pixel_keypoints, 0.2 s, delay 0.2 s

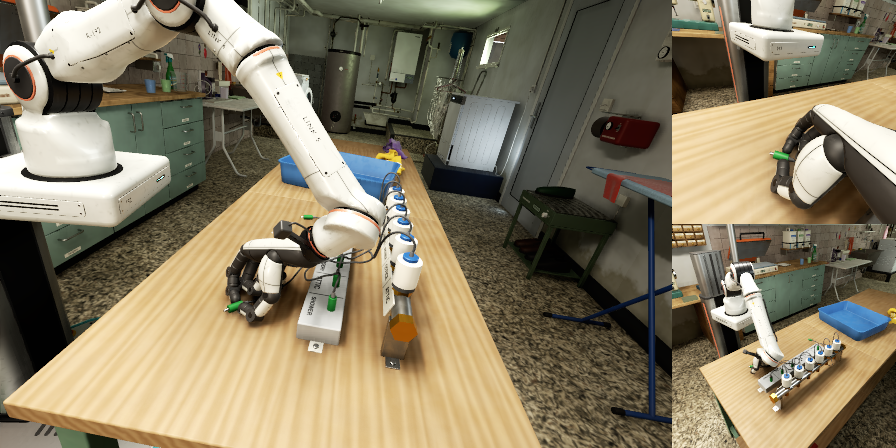R -185 165 612, -46 89 8, -63 -39 67, 2, tips 25 50 151, 26 84 154, 9 62 97, -14 57 87, -30 57 78. Base. Camera 421, 12 -90 -42

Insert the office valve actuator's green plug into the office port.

R429545501403631504399624498t500503501i500497501m500501493r500502494l500502495 B500500500
